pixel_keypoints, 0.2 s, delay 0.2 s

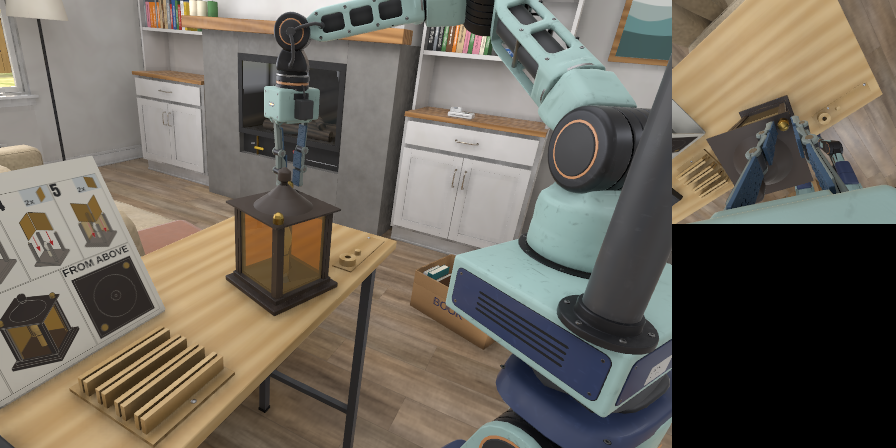R -98 -100 891, -7 91 40, 76 -21 62, 28. Base. Camera 1277, 8 -92 -39

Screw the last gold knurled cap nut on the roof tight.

R454343499452434491454423507 B500500500
